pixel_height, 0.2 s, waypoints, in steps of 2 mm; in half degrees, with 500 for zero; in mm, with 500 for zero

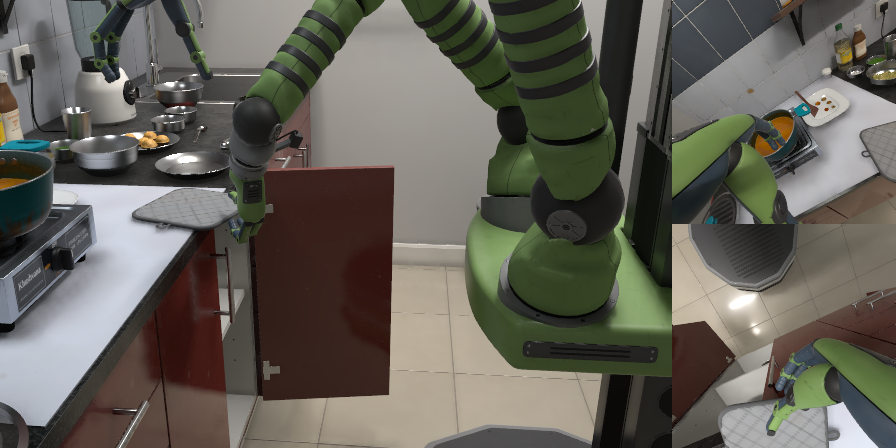R -191 475 1283, -41 45 79, 15 89 -43, 37, tips 15 15 146, 23 67 144, 6 68 143. L -254 182 1053, 0 100 0, 99 0 -11, 118, tips 15 27 141, 23 -110 144, 6 -110 144. Camera 1363, 0 37 93, 100 1 0

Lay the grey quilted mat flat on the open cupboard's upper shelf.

R231219434515498500499t500499500i500500500m500499500 L158071590500500500500
